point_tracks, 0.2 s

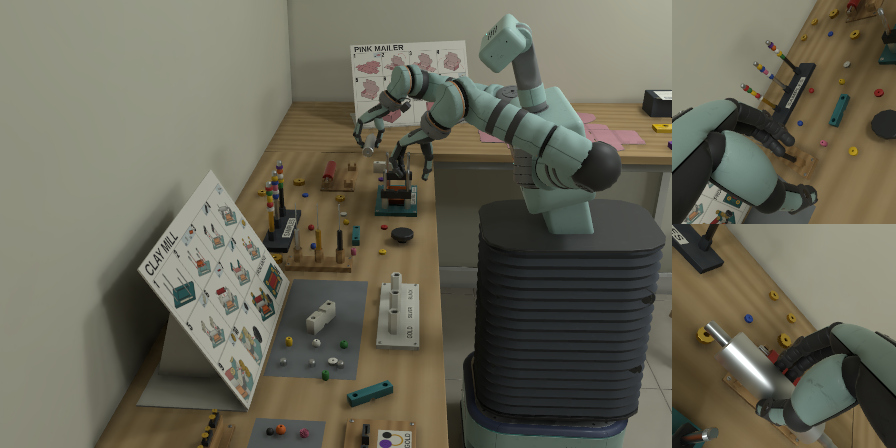R 93 -222 1968, 2 90 43, -99 -3 10, 24, tips 13 22 104, 20 58 105, 5 58 105. L 164 -108 1517, 3 90 43, 86 20 -47, 40, tips 12 -13 105, 20 -66 105, 5 -65 106. Base. Camera 783, -2 -90 -43
0: (368.9, 100.3, 1.917)
1: (376.8, 142.9, 1.966)
2: (361.0, 142.6, 1.970)
3: (0.013, 0.022, 0.104)
4: (0.020, 0.058, 0.105)
5: (0.005, 0.058, 0.105)
10: (413.3, 117.7, 1.465)
11: (425.1, 174.5, 1.503)
12: (399.4, 169.8, 1.531)
13: (0.012, -0.013, 0.105)
14: (0.020, -0.066, 0.105)
15: (0.005, -0.065, 0.106)
base: (0.000, 0.000, 0.000)

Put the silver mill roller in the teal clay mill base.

0: (380.5, 95.0, 1.871)
1: (385.6, 138.7, 1.921)
2: (374.9, 138.5, 1.924)
3: (0.016, 0.049, 0.093)
4: (0.019, 0.044, 0.100)
5: (0.004, 0.044, 0.099)
10: (413.4, 117.6, 1.465)
11: (425.2, 174.4, 1.503)
12: (399.5, 169.8, 1.531)
14: (0.019, -0.065, 0.105)
15: (0.004, -0.066, 0.106)
